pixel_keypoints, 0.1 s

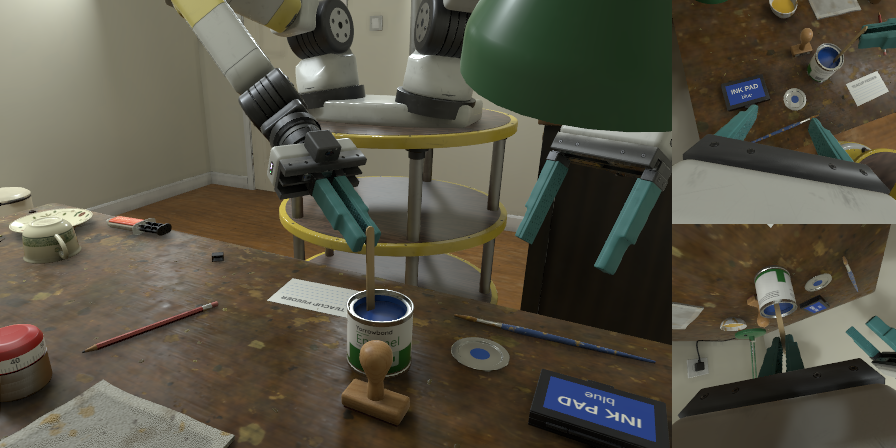R 29 13 541, 45 70 -56, 86 -18 47, 8. L 251 23 534, -42 91 6, -51 -29 81, 88. Camera 1057, -1 -94 -34

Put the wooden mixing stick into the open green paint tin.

R478439520515544526531539519 L776380500
